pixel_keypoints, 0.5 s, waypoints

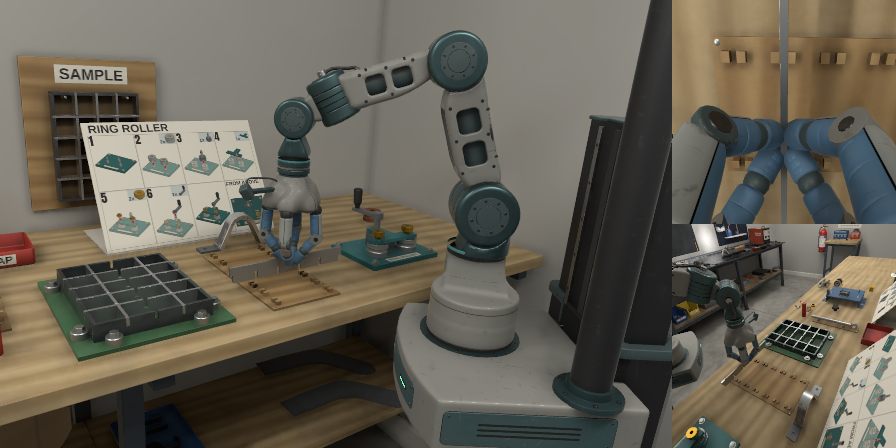R -89 60 1047, -7 95 29, 13 -28 95, 6, tips 0 -12 156, 12 0 156, 0 12 156, -12 0 156. Base. Camera 440, 6 -95 -29

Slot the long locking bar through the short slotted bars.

R402443463402540467399534460t500520487i468500476m500469477r532500477 B500500500
